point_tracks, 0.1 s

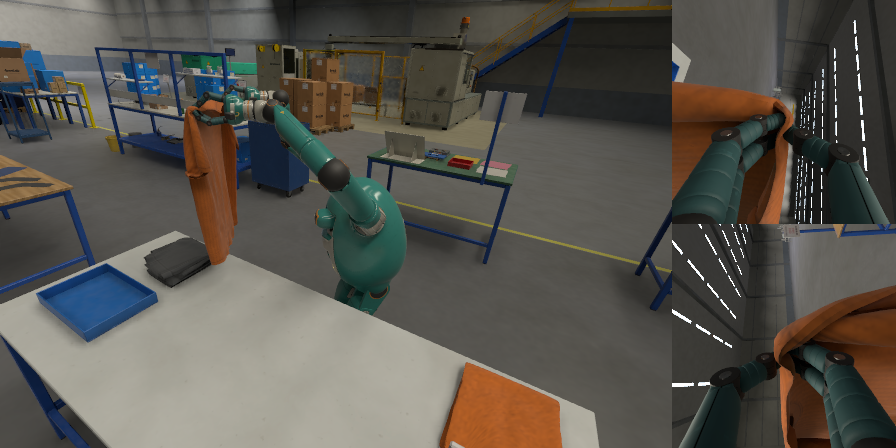R -459 -511 1298, -96 9 -28, -4 89 45, 0, tips 0 -3 141, 12 4 144, -12 6 145. L -432 -357 991, -100 -1 -8, 5 -86 -50, 0, tips 0 5 142, 12 -7 145, -12 -6 144. Base. Camera 909, 5 -89 -45
0: (252.2, 97.4, 1.332)
1: (221.5, 94.3, 1.294)
2: (222.1, 99.6, 1.303)
3: (0.000, -0.003, 0.141)
4: (0.012, 0.004, 0.144)
5: (-0.012, 0.006, 0.145)
10: (235.1, 109.1, 1.000)
11: (194.9, 104.3, 0.986)
12: (196.0, 111.0, 0.996)
13: (0.000, 0.005, 0.142)
14: (0.012, -0.007, 0.145)
15: (-0.012, -0.006, 0.144)
base: (0.000, 0.000, 0.000)

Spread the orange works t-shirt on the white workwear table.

0: (252.7, 100.0, 1.320)
1: (221.7, 97.1, 1.285)
2: (222.3, 102.4, 1.294)
3: (0.000, 0.015, 0.129)
4: (0.012, -0.012, 0.136)
5: (-0.012, -0.012, 0.135)
10: (228.4, 112.6, 0.988)
11: (187.7, 107.8, 0.975)
12: (189.0, 114.6, 0.985)
13: (0.000, -0.016, 0.128)
14: (0.012, 0.012, 0.135)
15: (-0.012, 0.012, 0.135)
